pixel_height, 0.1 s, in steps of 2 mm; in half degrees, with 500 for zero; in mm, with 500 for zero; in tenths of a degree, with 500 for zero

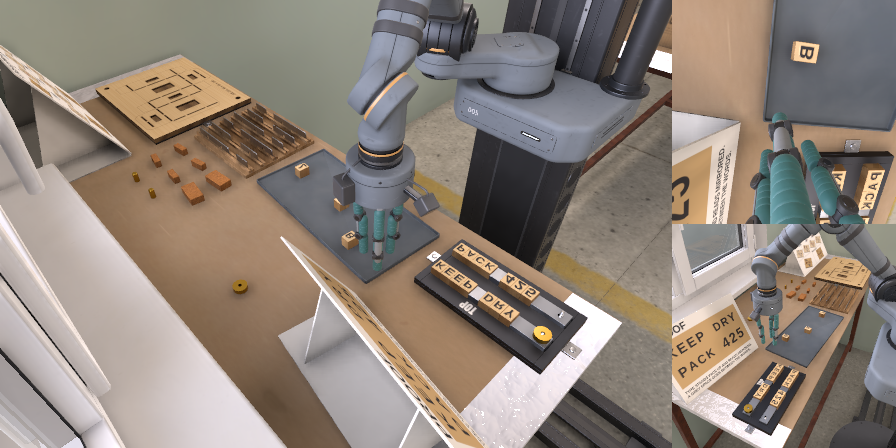R 52 605 571, 0 100 1, 4 -1 100, 37. Base. Camera 1474, -2 69 73, 100 3 0

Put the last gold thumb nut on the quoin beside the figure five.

R345248435500482500500 B500500500
